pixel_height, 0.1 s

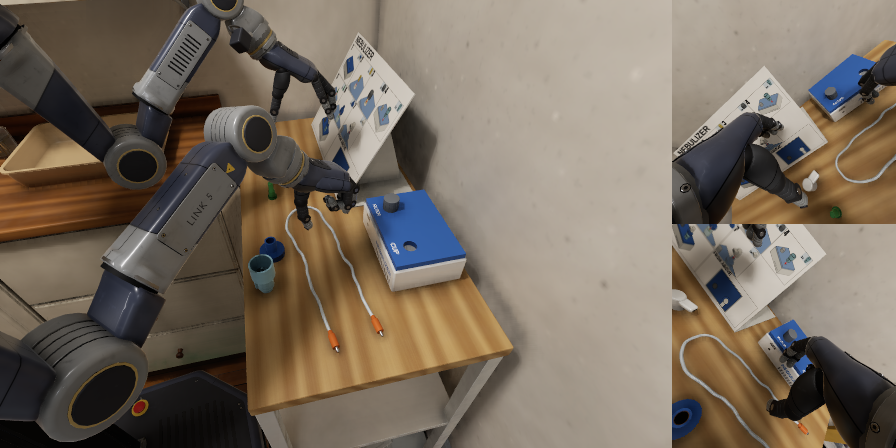R -25 417 463, 5 100 0, 82 -4 57, 60, tips 15 10 125, 24 84 125, 6 84 125, -10 40 66, -22 39 60. L -75 327 661, 0 100 0, -98 0 -17, 96, tips 15 12 123, 21 -106 124, 4 -106 125, -13 -107 122, -28 -104 102. Base. Camera 549, -1 69 72, 100 2 0

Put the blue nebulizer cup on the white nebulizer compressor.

R294229122499499504501t500500500i500500500m500500500r500500500l500500500 L301114222500500500500 B500500500
